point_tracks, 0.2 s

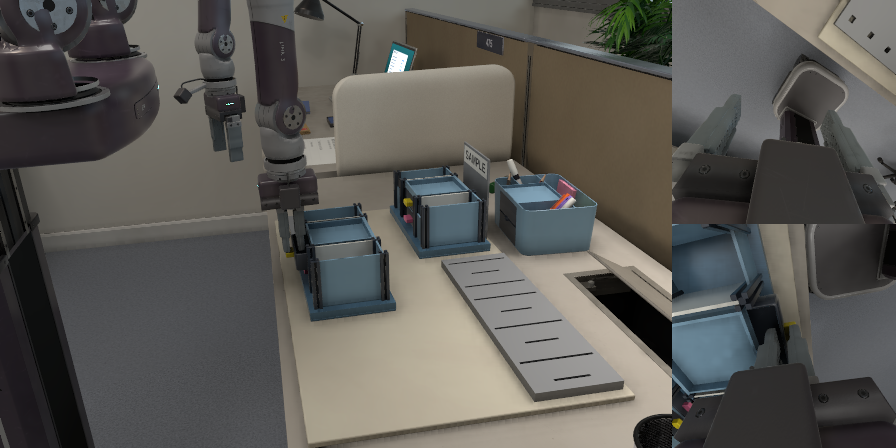R -74 31 1071, 6 92 39, -99 12 -12, 14. L -234 -160 1343, 5 93 38, 49 31 -82, 94. Base. Camera 534, -5 -92 -39
0: (285.6, 175.1, 1.024)
1: (302.0, 239.9, 1.073)
2: (282.4, 242.3, 1.069)
10: (220.1, 93.5, 1.298)
11: (236.0, 155.0, 1.296)
12: (217.9, 143.8, 1.390)
base: (0.000, 0.000, 0.000)

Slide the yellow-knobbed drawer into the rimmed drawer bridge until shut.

0: (281.0, 167.7, 1.018)
1: (297.7, 233.2, 1.067)
2: (278.0, 235.6, 1.063)
10: (220.1, 93.5, 1.298)
11: (236.1, 154.9, 1.296)
12: (218.0, 143.8, 1.390)
